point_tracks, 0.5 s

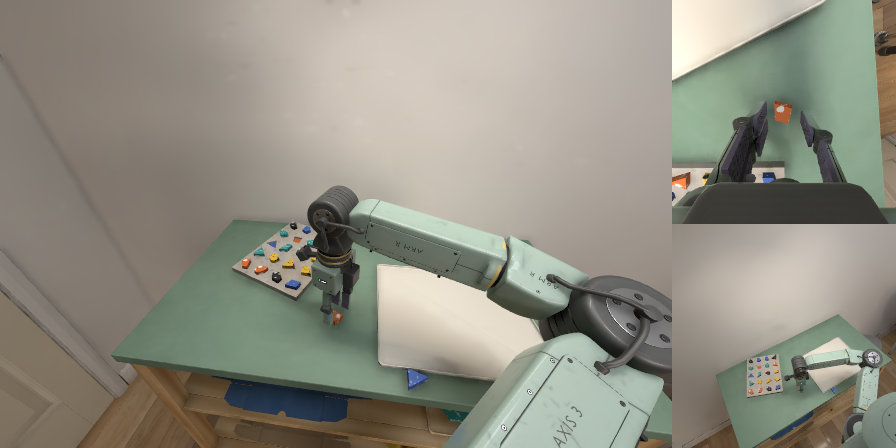R -2 185 539, 0 84 54, -50 47 -73, 43. Base. Camera 492, 0 -84 -54
0: (333.6, 266.5, 0.474)
1: (340.8, 297.1, 0.562)
2: (326.3, 317.8, 0.517)
base: (0.000, 0.000, 0.000)

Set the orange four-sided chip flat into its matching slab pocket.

0: (333.9, 270.2, 0.480)
1: (341.2, 300.1, 0.568)
2: (326.9, 320.8, 0.522)
